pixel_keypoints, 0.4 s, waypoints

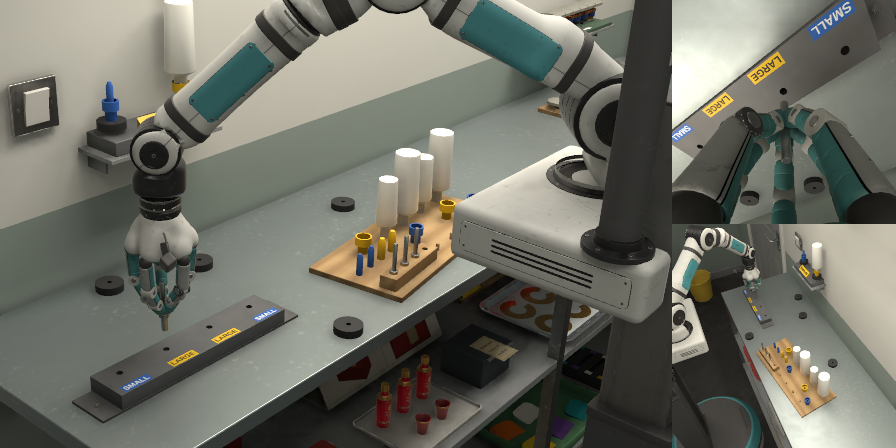R -258 118 1503, -4 91 42, -77 -30 57, 2, tips 0 -7 146, 8 -2 147, 6 8 147, -6 8 147, -8 -2 147. Base. Camera 865, 4 -90 -42

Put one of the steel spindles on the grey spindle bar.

R327518503338633500321618507t500518488i471511474m480478477r521476475l528510476
